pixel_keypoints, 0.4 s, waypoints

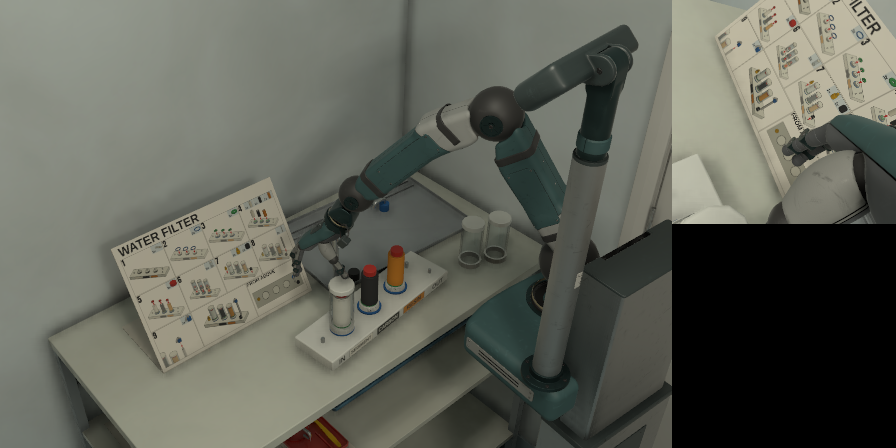R -33 108 1857, 16 82 55, -92 -7 38, 96, tips 15 -9 122, 24 106 124, 7 106 126. Base. Camera 1378, -1 -79 -61

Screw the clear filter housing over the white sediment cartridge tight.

R481519488515587490466580488t497502500i500500500m500500500
